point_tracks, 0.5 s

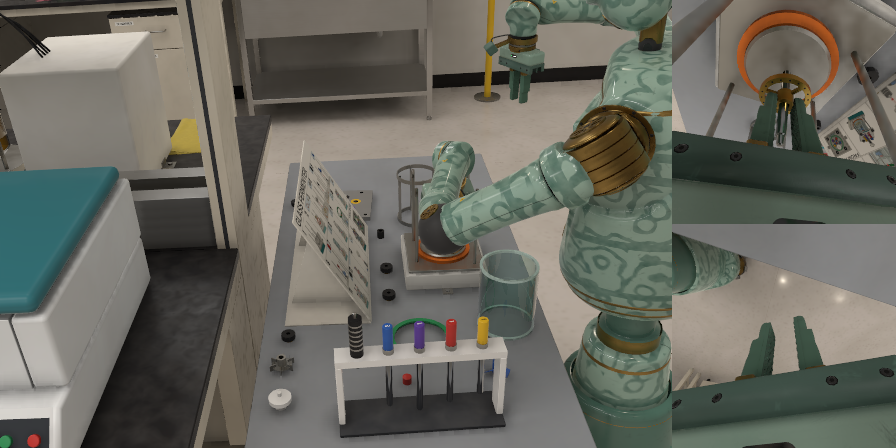R 454 -318 1782, 6 87 50, -49 -41 77, 22. L 253 -3 1694, 0 65 76, -99 12 -10, 17. Base. Camera 982, -6 -87 -50
0: (521.0, 47.6, 1.723)
1: (523.6, 97.6, 1.766)
2: (511.9, 92.9, 1.799)
10: (447.9, 186.8, 1.603)
11: (434.4, 222.7, 1.692)
12: (449.5, 220.8, 1.696)
base: (0.000, 0.000, 0.000)

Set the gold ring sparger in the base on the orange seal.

0: (521.1, 47.6, 1.723)
1: (523.6, 97.5, 1.766)
2: (511.9, 92.9, 1.799)
10: (448.4, 199.4, 1.618)
11: (438.4, 233.9, 1.708)
12: (446.6, 232.8, 1.710)
